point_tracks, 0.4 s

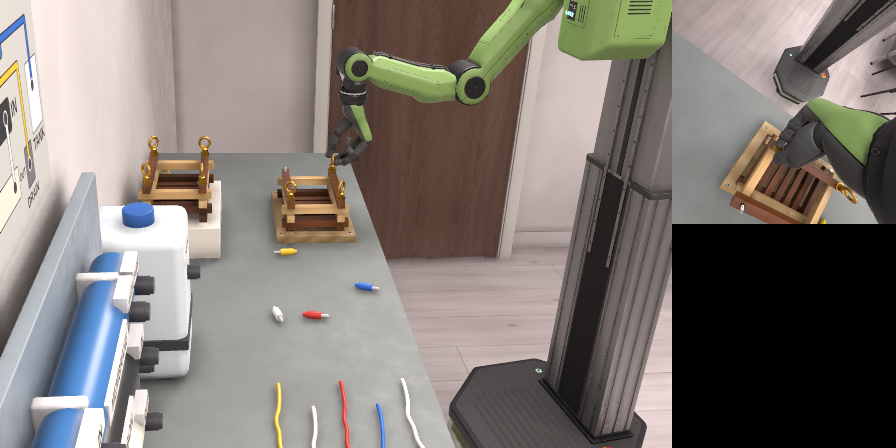R -2 -160 1854, -62 74 25, 77 52 36, 7, tips 16 35 126, 21 56 127, 3 57 128, -10 40 66. Base. Camera 784, 5 -90 -43
0: (366.5, 114.7, 1.824)
1: (329.7, 151.3, 1.850)
2: (338.5, 157.7, 1.859)
3: (0.016, 0.035, 0.126)
4: (0.021, 0.056, 0.127)
5: (0.003, 0.057, 0.128)
6: (-0.010, 0.040, 0.066)
base: (0.000, 0.000, 0.000)

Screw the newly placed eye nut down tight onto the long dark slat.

0: (365.9, 117.9, 1.801)
1: (330.4, 151.9, 1.852)
2: (336.9, 157.5, 1.854)
3: (0.014, 0.050, 0.121)
4: (0.021, 0.050, 0.125)
5: (0.004, 0.048, 0.124)
